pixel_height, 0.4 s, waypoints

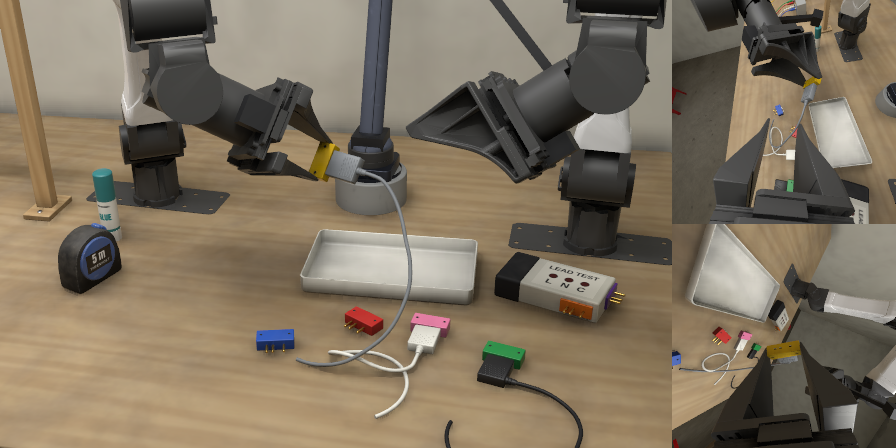R -32 380 872, 85 51 14, 38 -76 52, 39. L 78 315 792, -80 59 12, 39 35 85, 36. Camera 554, -1 47 88, 100 2 0

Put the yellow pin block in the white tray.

R321153170475489513495 L426124240500499500500
